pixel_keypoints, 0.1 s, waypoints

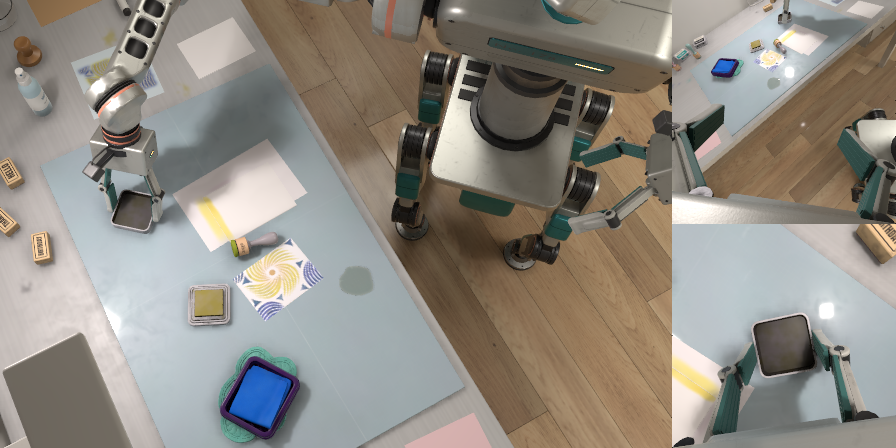R -378 -32 1478, -7 67 74, -98 -20 9, 75. L 366 -48 1197, -76 24 60, 32 -67 67, 144. Camera 1372, 1 -39 -92

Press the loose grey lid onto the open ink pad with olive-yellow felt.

R289393479319471480275457480 L770430512702415509687513514
